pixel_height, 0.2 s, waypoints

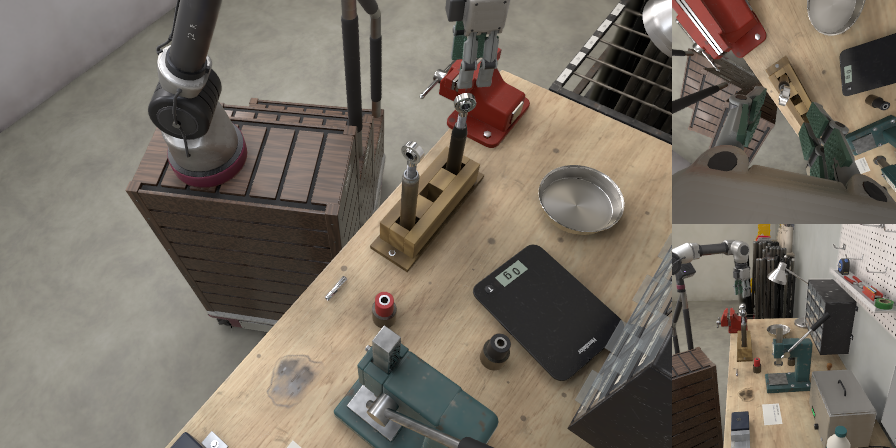R 174 617 682, 0 100 0, 4 0 -100, 56. Camera 950, -6 84 53, 100 7 0

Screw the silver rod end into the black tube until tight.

R471062334500500500500
